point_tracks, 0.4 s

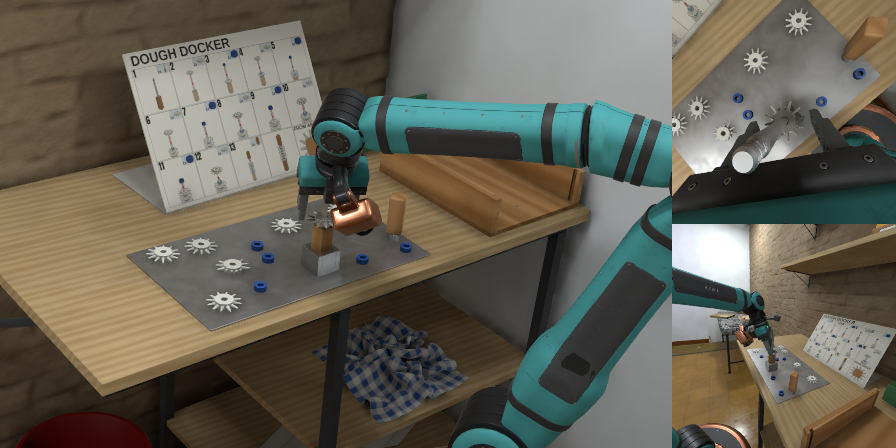R -18 -21 1890, -13 60 79, 99 0 17, 70. Camera 1820, 8 -88 -48
0: (333.8, 164.9, 1.796)
1: (298.1, 210.6, 1.883)
2: (350.6, 210.6, 1.898)

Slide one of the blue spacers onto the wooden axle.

0: (362.0, 173.6, 1.746)
1: (333.5, 220.1, 1.835)
2: (368.1, 220.1, 1.845)
